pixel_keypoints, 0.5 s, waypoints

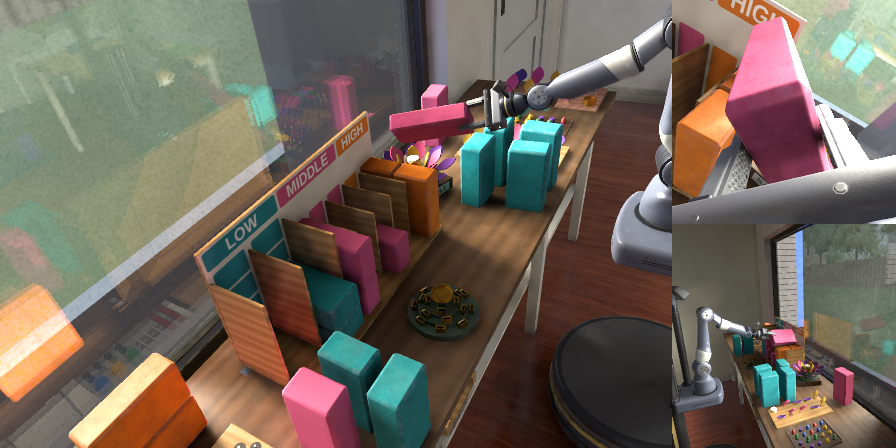R 371 -312 1484, -80 12 58, 1 -98 21, 54. Base. Camera 1094, -16 -79 -60

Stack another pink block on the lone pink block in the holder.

R678411418630427413635400425 B500500500
